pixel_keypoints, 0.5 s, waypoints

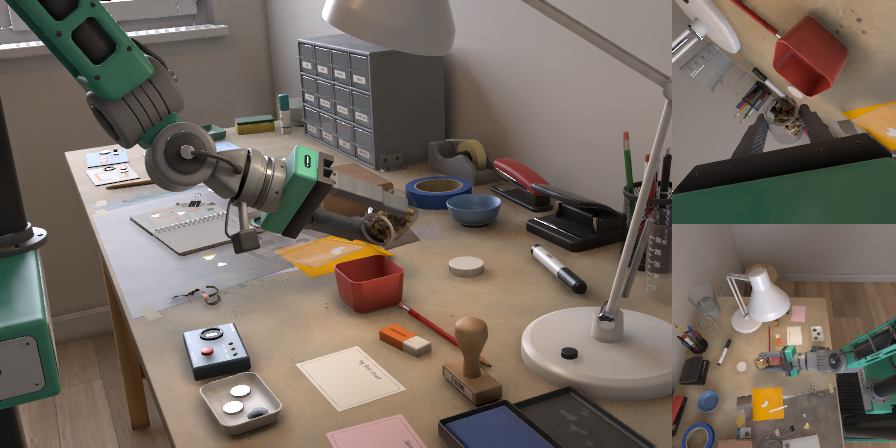R 61 -4 947, 90 27 33, -43 57 71, 52. Camera 403, -7 -94 -33

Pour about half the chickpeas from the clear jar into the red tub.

R457466491561487485539508493
